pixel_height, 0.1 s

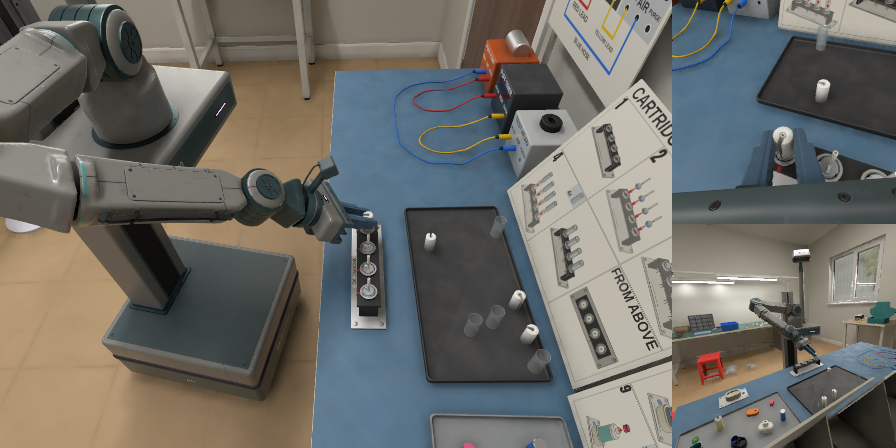R 31 573 505, 75 59 31, 39 -1 -92, 17. Base. Camera 652, -3 76 65, 100 4 0

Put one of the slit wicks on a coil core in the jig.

R364218077501500501515 B500500500
